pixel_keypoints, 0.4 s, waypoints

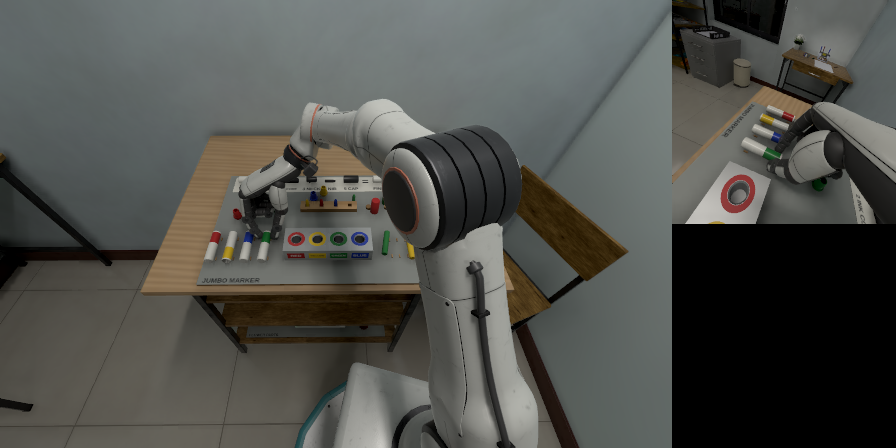R -175 15 742, -3 84 54, -100 -2 -3, 0, tips 31 49 179, 31 85 178, 8 51 103, -13 47 96, -28 48 88. Camera 1435, 0 -63 -78

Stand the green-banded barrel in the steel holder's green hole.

R423436464434500474426500475t500508498i497489496m500500500r500500498l501500501
